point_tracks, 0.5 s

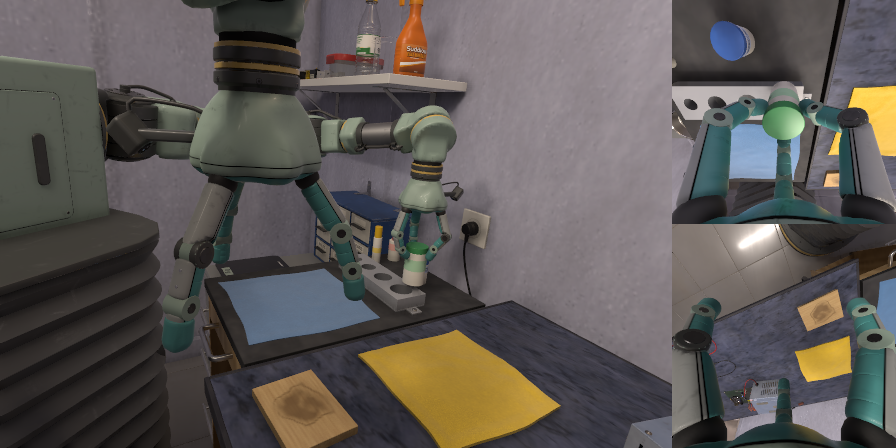R -66 48 321, -7 96 28, 41 -23 88, 142, tips 0 -82 147, 71 41 147, -71 41 147. L 164 54 799, -6 95 29, 85 20 -49, 38, tips 0 27 147, 24 -15 147, -22 -13 146. Base. Camera 529, 7 -96 -28
0: (256.1, 132.5, 0.287)
1: (178.9, 328.4, 0.250)
2: (302.6, 252.6, 0.393)
3: (0.000, -0.082, 0.147)
4: (0.071, 0.041, 0.147)
5: (-0.071, 0.041, 0.147)
10: (422.7, 192.2, 0.764)
11: (429.0, 253.2, 0.784)
12: (402.1, 246.4, 0.813)
13: (0.000, 0.027, 0.147)
14: (0.024, -0.015, 0.147)
15: (-0.022, -0.013, 0.146)
base: (0.000, 0.000, 0.000)

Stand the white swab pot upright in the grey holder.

0: (256.3, 133.0, 0.287)
1: (179.4, 329.4, 0.250)
2: (303.0, 253.0, 0.392)
10: (410.4, 196.9, 0.756)
11: (413.0, 257.6, 0.779)
12: (393.2, 252.3, 0.800)
13: (0.000, 0.017, 0.144)
14: (0.012, -0.005, 0.142)
15: (-0.012, -0.008, 0.142)
